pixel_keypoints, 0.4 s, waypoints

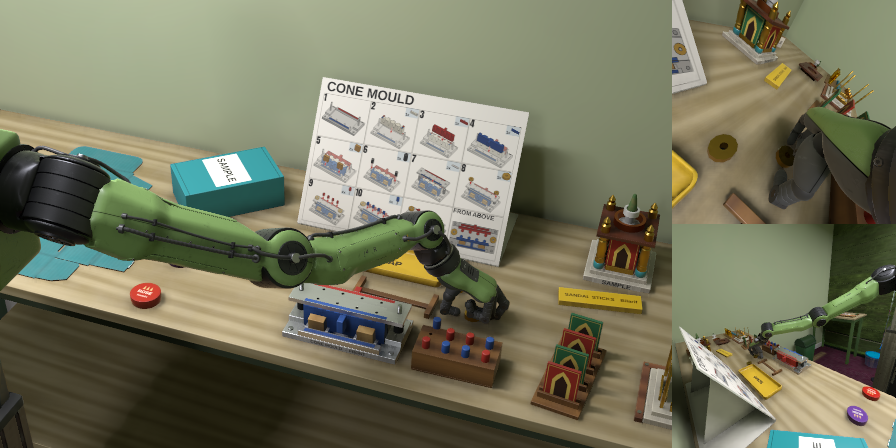R 247 173 1812, 0 81 58, 98 11 -15, 27, tips 16 18 107, 16 76 107, 6 44 74, -10 40 66. Base. Camera 1180, 1 -82 -57

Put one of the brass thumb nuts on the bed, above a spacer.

R639562500623638500645642500t501505500i500495500m500500499r500500500 B500500500
